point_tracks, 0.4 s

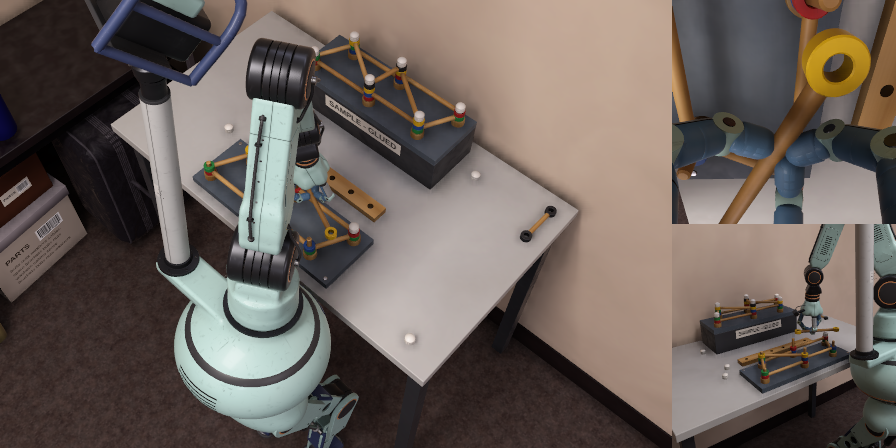R -52 -65 1791, 9 53 85, 93 -35 12, 6, tips 0 -15 131, 6 6 130, -5 7 130. Base. Camera 1576, -1 -55 -83
0: (306.7, 165.2, 1.689)
1: (307.8, 197.2, 1.789)
2: (317.9, 193.4, 1.792)
3: (0.000, -0.015, 0.131)
4: (0.006, 0.006, 0.130)
5: (-0.005, 0.007, 0.130)
base: (0.000, 0.000, 0.000)

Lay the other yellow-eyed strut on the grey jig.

0: (294.6, 161.5, 1.700)
1: (296.0, 193.1, 1.800)
2: (305.7, 190.9, 1.802)
3: (0.000, 0.001, 0.120)
4: (-0.012, -0.006, 0.111)
5: (0.013, -0.007, 0.111)
